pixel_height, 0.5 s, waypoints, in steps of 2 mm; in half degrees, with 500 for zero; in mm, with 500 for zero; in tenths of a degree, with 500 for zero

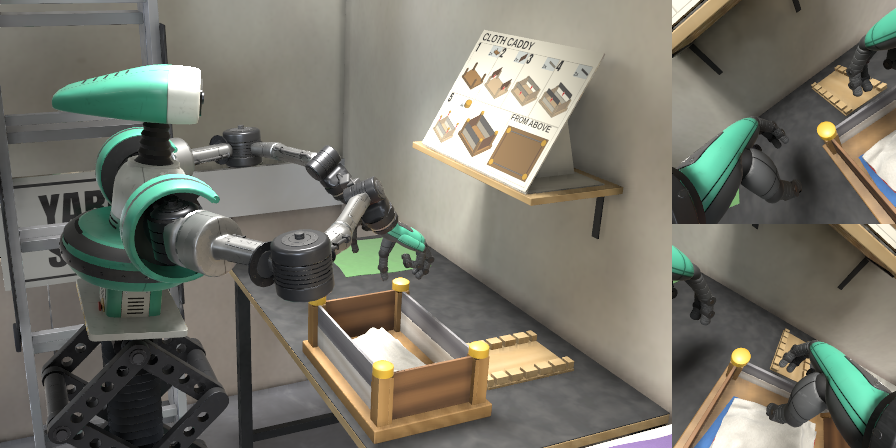R 148 655 1537, -4 99 11, 95 1 31, 57, tips 15 11 124, 24 83 125, 6 83 125, -10 40 66, -21 39 60. L 90 656 1695, 4 99 -10, -95 0 -31, 58, tips 15 -10 124, 24 -83 126, 6 -83 125, -10 -40 66, -22 -39 59. Base. Camera 1660, 1 34 94, 100 -2 0

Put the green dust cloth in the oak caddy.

R401249492500517499501t500500500i500500500m500500500r500500500l500500500 L382226490500517501499t500500500i500500500m500500500r500500500l500500500 B500500500
